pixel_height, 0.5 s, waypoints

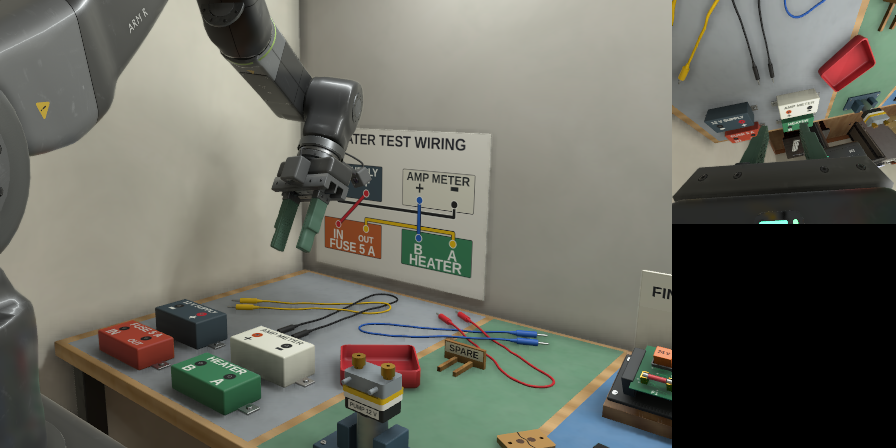R -62 201 860, -28 84 -47, 72 -14 -68, 44. Base. Camera 347, 0 20 98, 100 0 0

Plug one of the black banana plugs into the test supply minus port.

R286282081499522523500
